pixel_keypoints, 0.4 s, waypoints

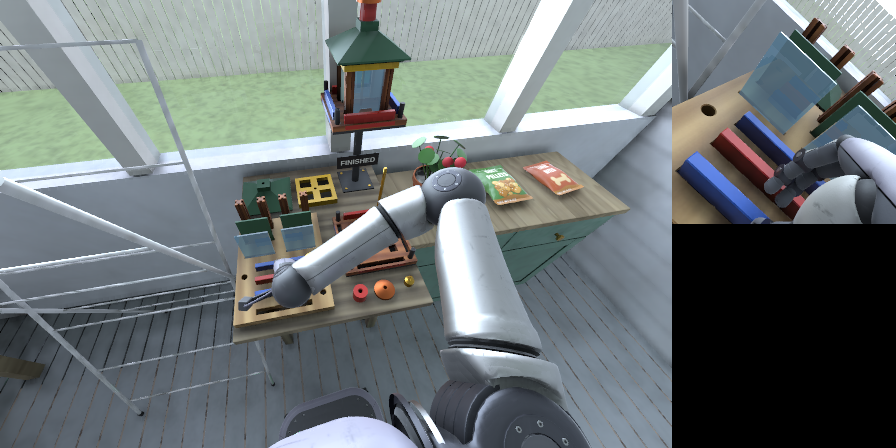R -136 151 614, -17 65 74, -20 -76 62, 19, tips 12 24 104, 20 55 105, 5 55 106, -8 34 55. Base. Head -15 51. Camera 1441, 0 -63 -78

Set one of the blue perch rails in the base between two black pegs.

R447559544447603543447587534t500500500i500500500m500500500r500500500 B500500500
